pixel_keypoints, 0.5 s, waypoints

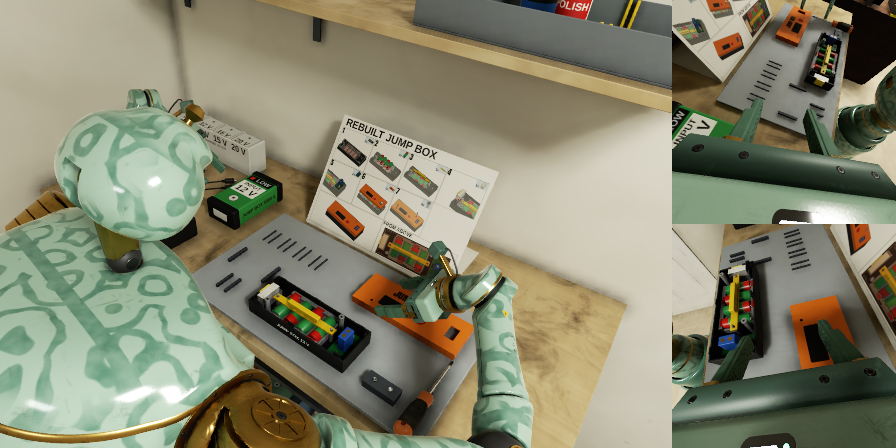R 116 145 963, -67 15 72, 60 -46 66, 86. L -286 -116 1111, 70 71 10, -44 53 -72, 54. Base. Camera 804, 5 -79 -61

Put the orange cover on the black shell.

R625608560561640551592588561 L337367500365435500385412500
